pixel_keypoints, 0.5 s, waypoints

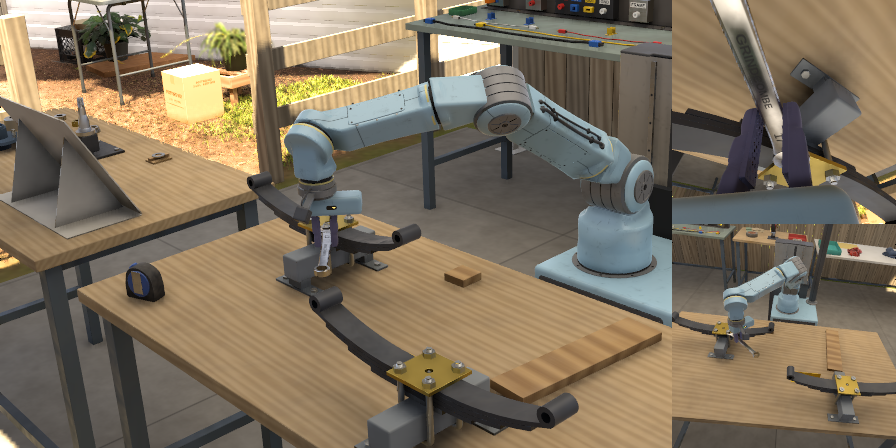R -27 28 1819, 7 92 38, -100 4 8, 18. Camera 824, -7 -93 -37

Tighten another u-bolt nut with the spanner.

R478426504489518504478519503
